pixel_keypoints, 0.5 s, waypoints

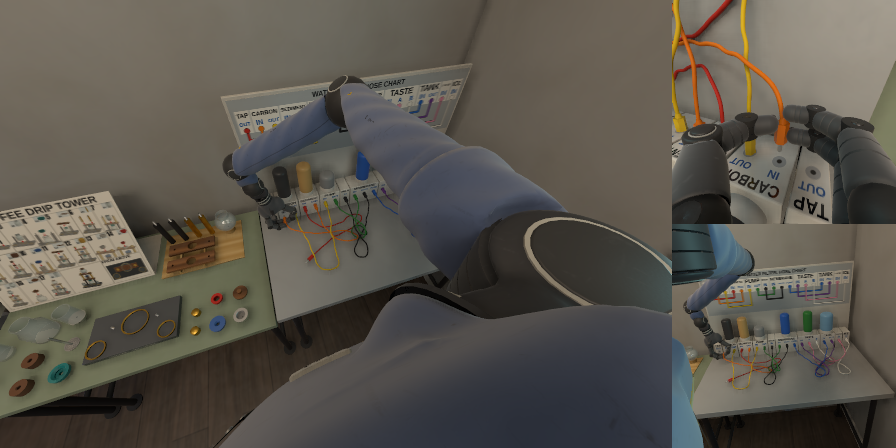R -231 -5 1067, 28 51 81, -90 44 4, 6, tips 0 -18 159, 15 8 161, -15 14 160. Base. Head -34 52. Camera 903, 0 -62 -79

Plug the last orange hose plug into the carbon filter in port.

R436474517450494517448496516t500515492i500488493m500487493 B500500500 E502500
